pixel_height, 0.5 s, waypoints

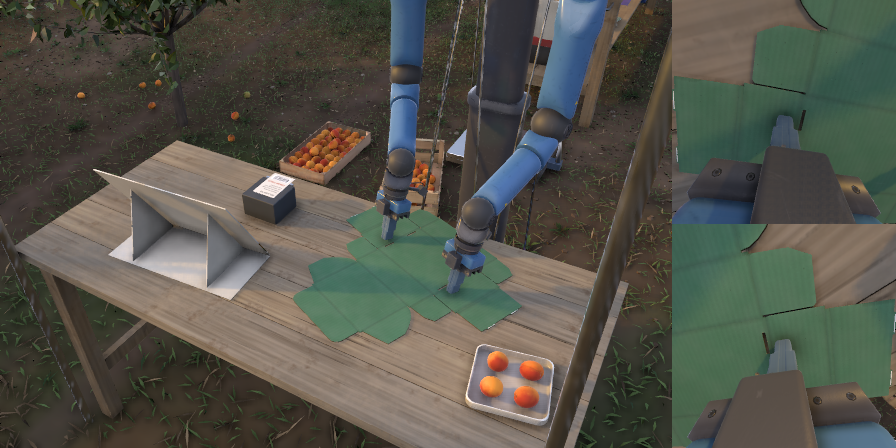R 110 1102 1373, -15 98 -15, -57 3 82, 0. L 264 1102 1151, -19 98 -9, -58 -3 82, 0. Base. Camera 1120, -2 61 79, 100 3 0

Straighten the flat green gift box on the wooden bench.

R375247010500474500501 L459290010500475500500 B500500500
